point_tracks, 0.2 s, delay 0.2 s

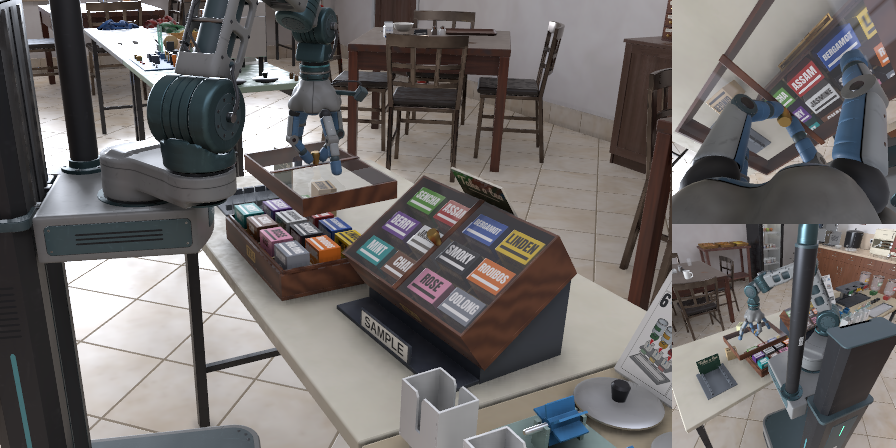R -42 -142 1467, 0 92 38, -90 17 -41, 10, tips 0 -14 156, 97 0 156, 0 15 157, -97 0 155. Base. Camera 594, 1 -93 -37
0: (314.0, 96.6, 1.422)
1: (321.0, 153.3, 1.474)
2: (307.9, 155.1, 1.461)
3: (0.000, -0.014, 0.156)
4: (0.097, 0.000, 0.156)
5: (0.000, 0.015, 0.157)
6: (-0.097, 0.000, 0.155)
base: (0.000, 0.000, 0.000)

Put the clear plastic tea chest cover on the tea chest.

0: (297.5, 115.8, 1.341)
1: (303.2, 175.6, 1.390)
2: (293.7, 177.0, 1.382)
3: (0.000, 0.009, 0.141)
4: (0.098, 0.000, 0.155)
5: (0.000, -0.022, 0.128)
6: (-0.098, 0.000, 0.155)
